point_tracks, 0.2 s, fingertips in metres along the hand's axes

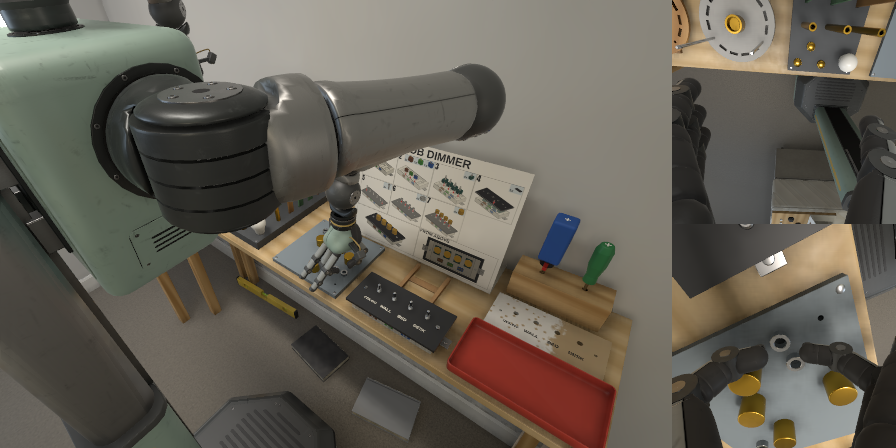R 19 118 885, 1 81 59, -87 30 -40, 23, tips 0 -22 129, 23 98 133, 0 20 131, -23 103 129. L -368 -301 923, 6 79 61, 77 36 -54, 126, tips 0 76 145, 23 -74 147, 0 -74 147, -23 -74 147. Base. Camera 654, -6 -79 -61
0: (342.2, 231.9, 0.814)
1: (349.4, 266.0, 0.893)
2: (334.9, 272.0, 0.876)
3 thumb: (0.000, -0.022, 0.129)
4 index: (0.023, 0.098, 0.133)
5 middle: (0.000, 0.020, 0.131)
6 ring: (-0.023, 0.103, 0.129)
10: (183.0, 62.6, 0.850)
11: (213.4, 115.8, 0.884)
12: (183.3, 106.0, 0.962)
13 thumb: (0.000, 0.076, 0.145)
14 index: (0.023, -0.074, 0.147)
15 middle: (0.000, -0.074, 0.147)
16 ring: (-0.023, -0.074, 0.147)
base: (0.000, 0.000, 0.000)

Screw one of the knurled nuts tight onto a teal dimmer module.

0: (343.2, 235.9, 0.824)
1: (350.2, 269.2, 0.903)
2: (335.9, 275.2, 0.886)
3 thumb: (0.000, -0.022, 0.128)
4 index: (0.023, 0.102, 0.129)
5 middle: (0.000, 0.020, 0.130)
10: (183.2, 62.6, 0.850)
11: (213.5, 115.8, 0.884)
12: (183.4, 105.9, 0.962)
